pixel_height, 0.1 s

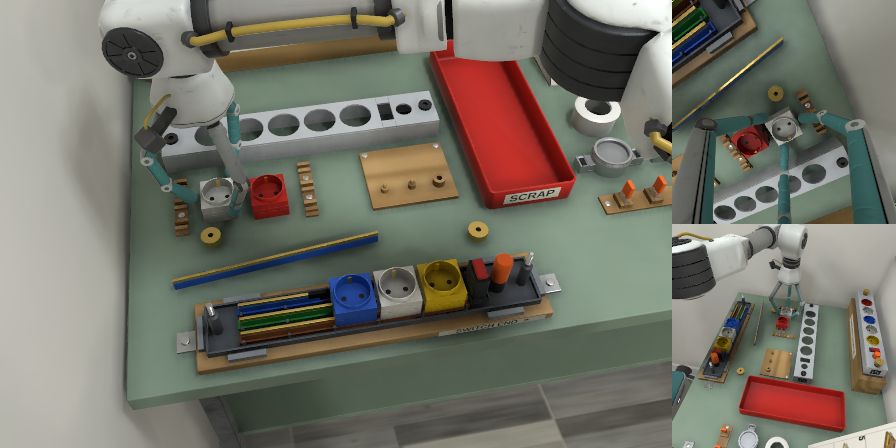R -157 613 505, 0 100 0, -64 0 77, 54, tips 0 -33 199, 27 16 199, -30 18 199. Camera 645, -2 80 59, 100 2 0

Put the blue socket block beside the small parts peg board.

R215181051500500500504t500498500i504501501m500500500
